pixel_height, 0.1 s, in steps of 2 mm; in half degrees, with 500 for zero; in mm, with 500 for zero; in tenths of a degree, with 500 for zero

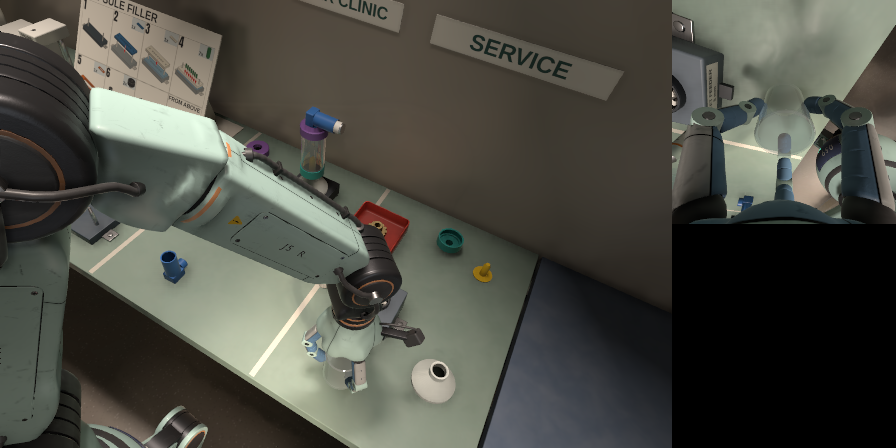R 64 655 297, 0 100 0, -66 0 -75, 51, tips 0 -33 146, 30 17 146, -29 18 146. Base. Camera 1526, 6 75 66, 100 -8 0

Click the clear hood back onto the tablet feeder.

R343355441500500500485t500525489i467481483m533481482 B500500500
